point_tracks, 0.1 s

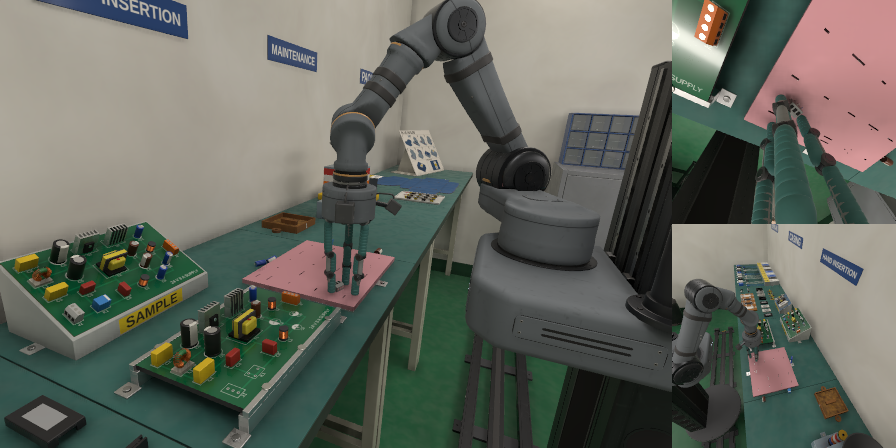R 16 119 755, -4 96 29, -79 -21 58, 38. Base. Camera 353, 5 -96 -28
0: (346.5, 225.1, 0.721)
1: (355.0, 287.2, 0.738)
2: (331.9, 278.4, 0.772)
base: (0.000, 0.000, 0.000)

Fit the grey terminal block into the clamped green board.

0: (346.4, 224.9, 0.721)
1: (352.3, 286.0, 0.742)
2: (334.4, 279.3, 0.768)
